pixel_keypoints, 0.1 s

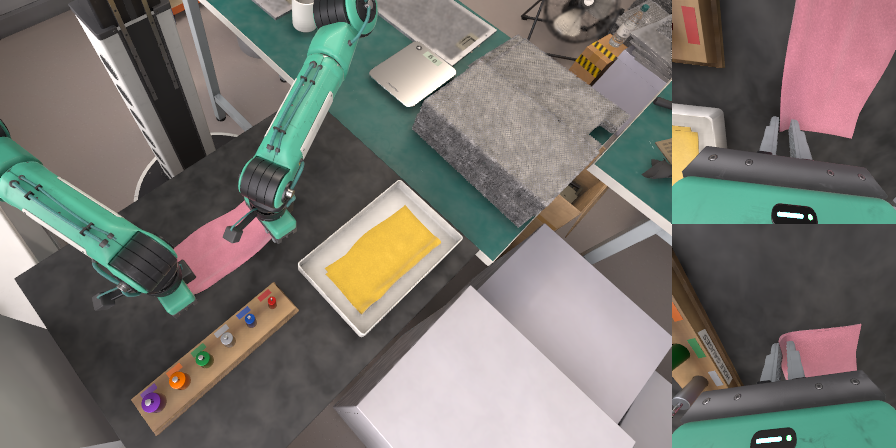R -304 144 786, -8 42 91, -64 -72 28, 9. L -136 18 861, -9 42 90, -63 -72 28, 16. Base. Camera 819, 9 -42 -90

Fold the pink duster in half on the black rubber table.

R328581500354622497340593504 L433473500430498503444524497 B500500500
